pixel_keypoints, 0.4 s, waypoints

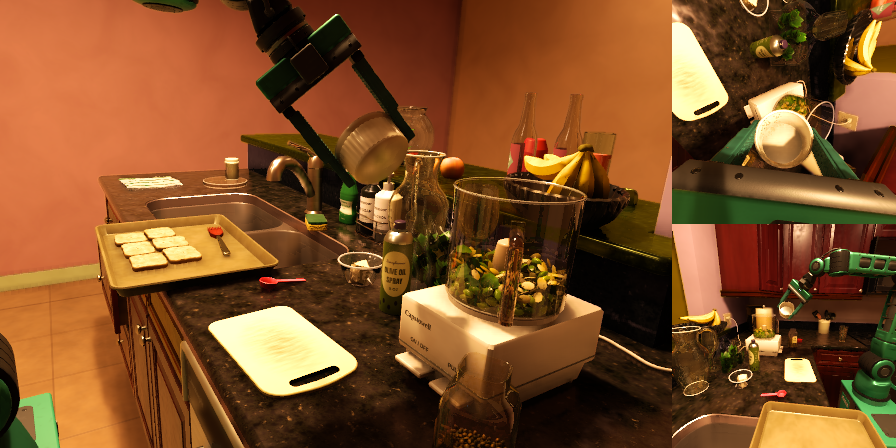R 52 -91 633, 62 75 23, 78 -62 -9, 87. Camera 394, 4 -96 -27

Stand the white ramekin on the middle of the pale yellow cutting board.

R455370513459495573521462561
